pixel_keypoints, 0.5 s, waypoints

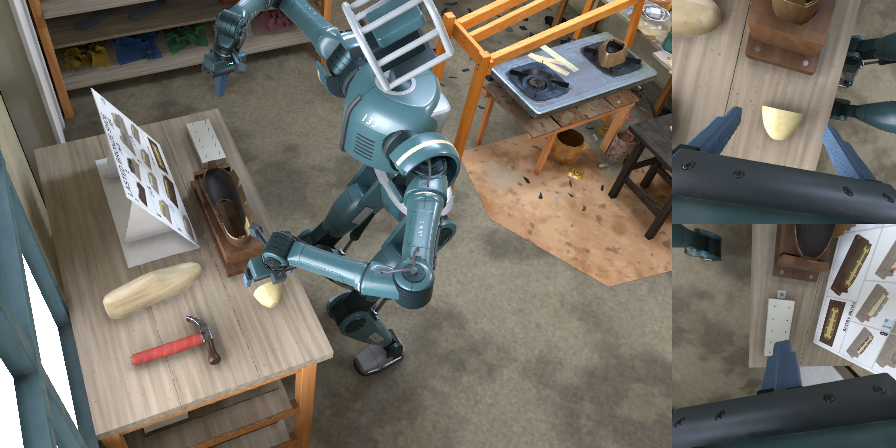R -320 -364 1870, -25 68 69, -69 38 -62, 0. L -167 126 1683, -21 35 91, 90 -29 32, 100. Base. Camera 1476, 7 -64 -77

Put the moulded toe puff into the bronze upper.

R389246500386300500381303500 L438575539453584536409606537 B500500500
